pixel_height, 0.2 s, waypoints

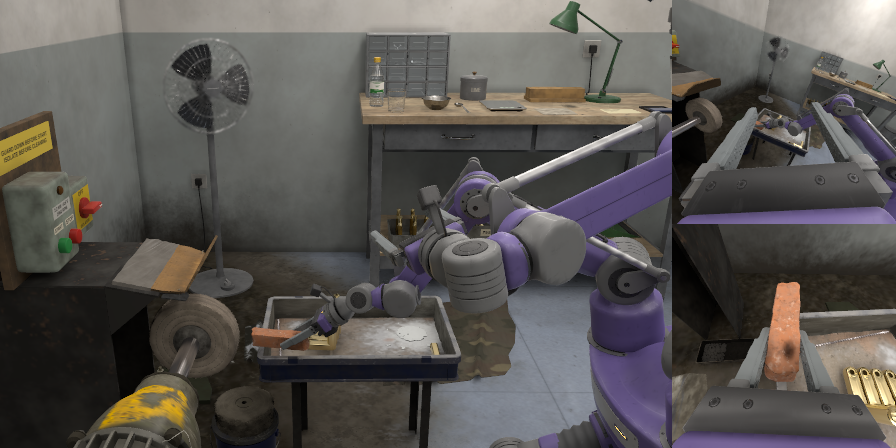R -127 849 1437, -81 58 13, 16 0 99, 40. L 103 333 902, -25 9 96, 89 -37 27, 80. Camera 971, 0 34 94, 100 0 0

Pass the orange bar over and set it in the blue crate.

R294327162502490500490 L399232611495503503500
